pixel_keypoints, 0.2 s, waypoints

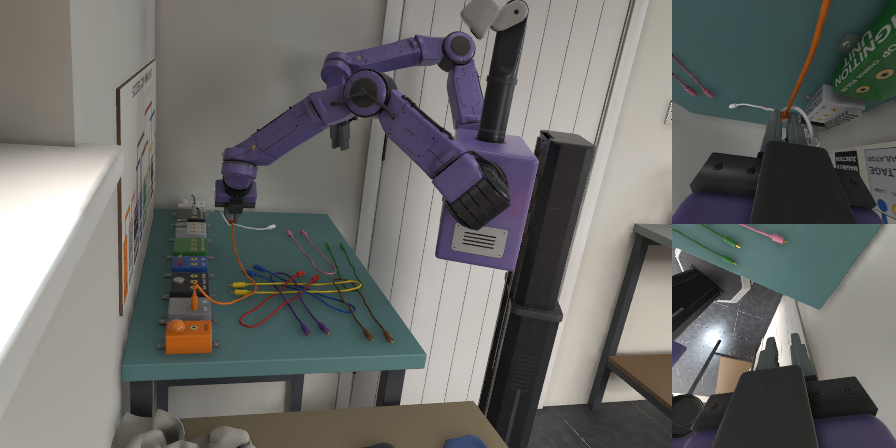R 13 -226 1580, 5 89 45, -74 -27 61, 21. L -263 -18 1403, -24 56 80, -96 -2 -28, 11. Base. Camera 1349, 11 -95 -31

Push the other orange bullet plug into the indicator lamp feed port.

R502318500 L401448491392490492402491490 B500500500
